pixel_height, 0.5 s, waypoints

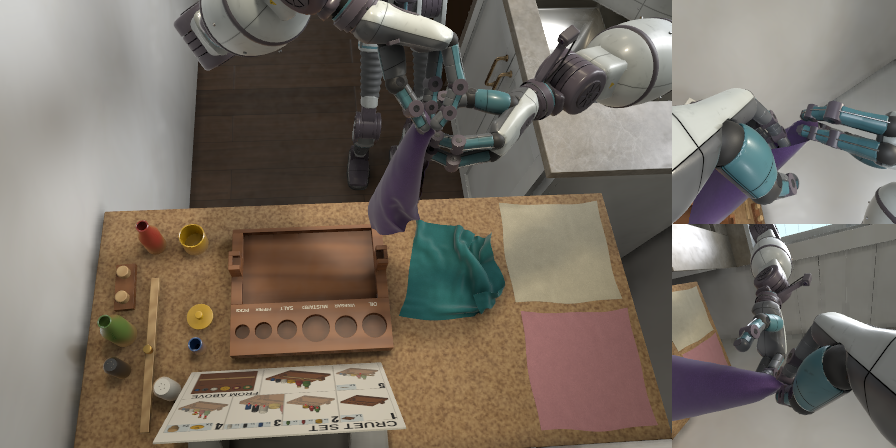R 151 611 438, 27 69 -68, 96 -11 27, 0, tips 17 46 153, 30 59 153, 6 62 154. L 167 667 469, -99 5 11, 11 1 99, 36, tips 22 -30 153, 30 -86 154, 6 -87 155. Base. Camera 1214, 3 91 41, 100 -3 0

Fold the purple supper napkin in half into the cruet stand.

R429115603t505513496i500494498m500497499 L431121547500500500501t500500500i500500500m500500500 B500500500
